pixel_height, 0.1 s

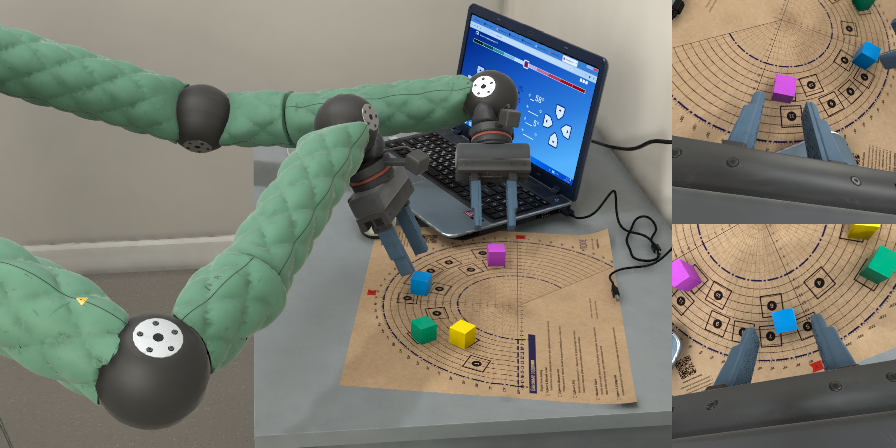R 93 732 1294, 43 89 -17, -36 0 -93, 54. L 225 739 1407, -3 66 -75, -100 0 4, 39. Camera 788, -1 47 89, 100 2 0

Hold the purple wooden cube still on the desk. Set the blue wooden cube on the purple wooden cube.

R417268036500499500500 L494235030500499500500
